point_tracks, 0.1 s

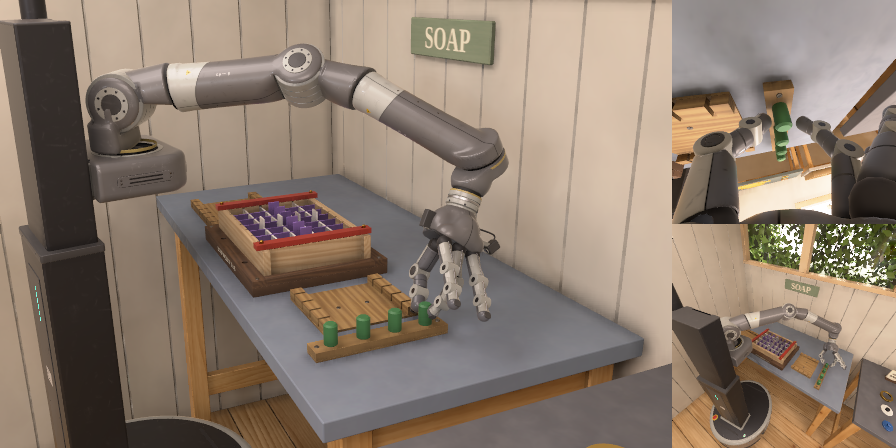R 160 138 1240, -35 93 -9, 38 5 -92, 33, tips 0 -29 176, 30 124 157, 0 27 178, -30 125 157. Base. Camera 575, -2 -95 -31
0: (449.5, 237.6, 1.251)
1: (419.1, 299.7, 1.265)
2: (434.3, 304.5, 1.216)
3: (0.000, -0.029, 0.176)
4: (0.030, 0.124, 0.157)
5: (0.000, 0.027, 0.178)
6: (-0.030, 0.125, 0.157)
base: (0.000, 0.000, 0.000)

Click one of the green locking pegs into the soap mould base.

0: (449.4, 237.6, 1.251)
1: (420.6, 300.2, 1.260)
2: (432.7, 304.0, 1.221)
3: (0.000, -0.024, 0.176)
4: (0.030, 0.125, 0.157)
5: (0.000, 0.022, 0.178)
6: (-0.030, 0.124, 0.157)
